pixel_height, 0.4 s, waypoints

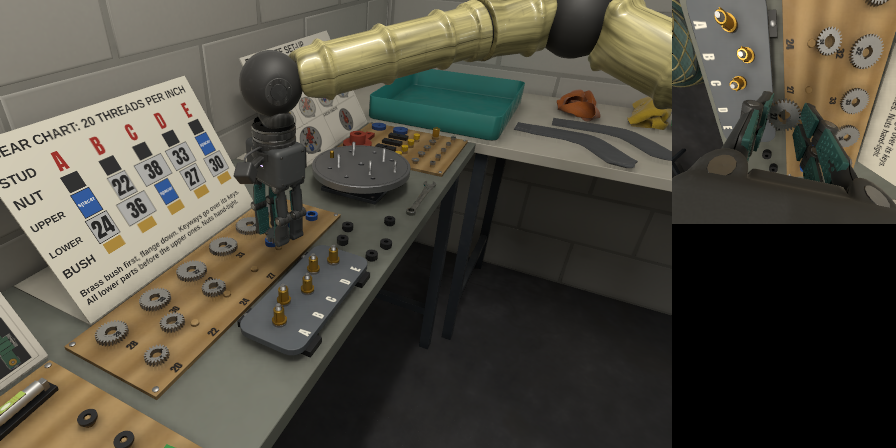R -88 409 642, -1 100 0, -69 -1 72, 38. Camera 509, 1 53 85, 100 -1 0

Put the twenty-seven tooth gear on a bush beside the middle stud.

R310235088499491499462
